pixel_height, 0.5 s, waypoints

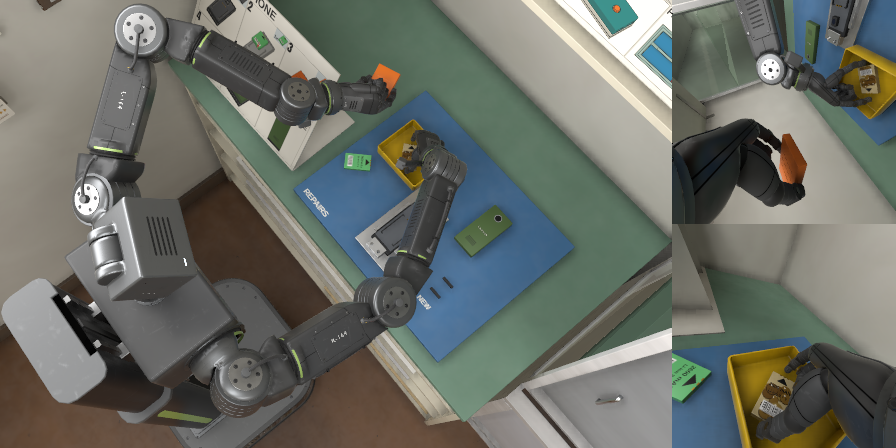R 145 1413 623, -32 95 6, 20 0 98, 46, tips 13 -1 104, 12 79 105, 5 36 60, -8 33 52, -18 33 47. L 66 1195 674, 47 42 77, -85 0 52, 27, tips 13 -13 105, 13 -68 105, 6 -38 53, -9 -36 47, -18 -35 43. Base. Camera 1448, -2 95 31, 100 2 0

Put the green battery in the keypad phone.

R390148073498495489493t500505500i501495500m500500502r500500504l501500503 L379085253500500500485t502480496i502519497m500500500r500501500l500500500 B500500500
